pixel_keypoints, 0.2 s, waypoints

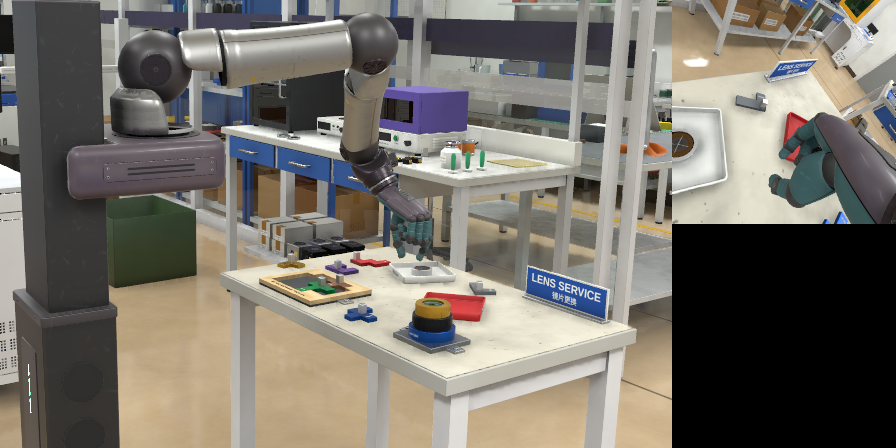R 149 57 1905, -3 98 21, 89 12 -43, 12, tips 15 28 124, 15 66 125, 7 43 74, -10 40 66, -21 39 59. Base. Camera 544, 2 -98 -22

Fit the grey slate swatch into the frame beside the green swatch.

R624456498612544496631546501t500499500i500500500m500500500r500500500l500500499 B500500500
